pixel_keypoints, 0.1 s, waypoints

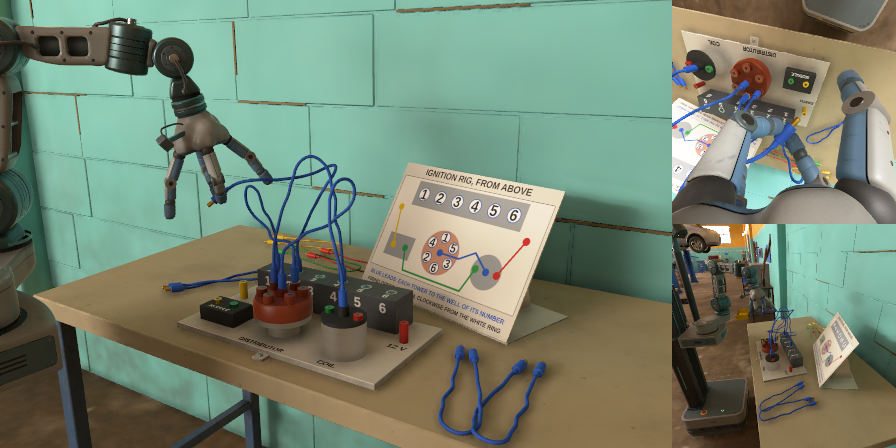R -221 -56 1236, 25 91 34, -36 -24 90, 9, tips 0 -14 156, 97 0 156, 0 14 156, -97 0 156. Base. Camera 529, -2 -96 -27

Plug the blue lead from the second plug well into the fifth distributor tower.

R375361515395452518393449511t500516491i501500500m500474483r499500500 B475500500
